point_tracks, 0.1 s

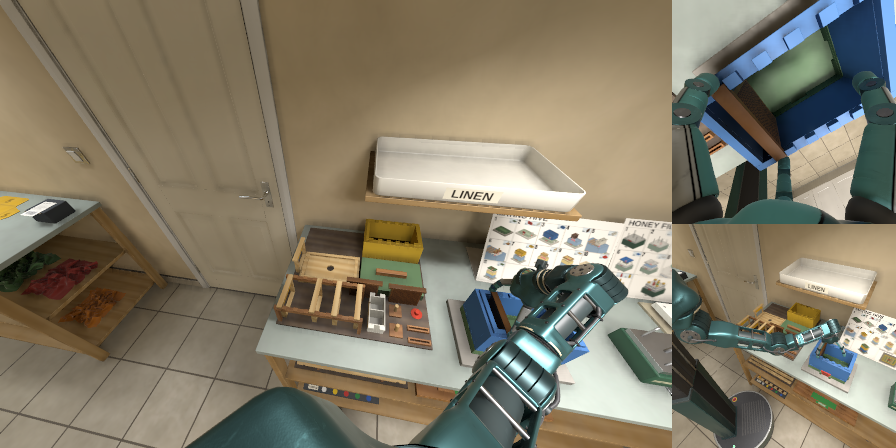R 521 251 640, 17 75 64, 34 56 -75, 148, tips 0 -83 152, 75 43 151, -69 40 153. Base. Head 55 42. Camera 1641, 0 -74 -67
0: (534.3, 287.0, 0.563)
1: (492.0, 287.9, 0.703)
2: (548.4, 339.0, 0.577)
3: (0.000, -0.083, 0.152)
4: (0.075, 0.043, 0.151)
5: (-0.069, 0.040, 0.153)
base: (0.000, 0.000, 0.000)
head: (0.959, 0.732)

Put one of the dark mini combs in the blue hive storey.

0: (534.4, 287.0, 0.563)
1: (492.0, 287.9, 0.703)
2: (548.4, 338.9, 0.577)
3: (0.000, -0.088, 0.151)
4: (0.076, 0.043, 0.151)
5: (-0.071, 0.041, 0.153)
